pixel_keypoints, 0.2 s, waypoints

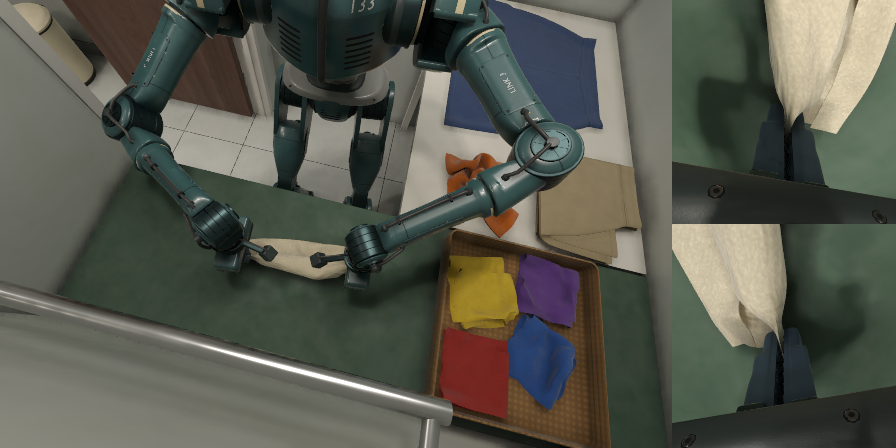R -212 75 718, -5 36 93, -13 92 -37, 3. L 44 109 719, -3 34 94, 14 -93 34, 3. Base. Camera 1530, 5 -36 -93

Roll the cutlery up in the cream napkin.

R395522497410538499406556496 L523550497518559499517577496 B500500500
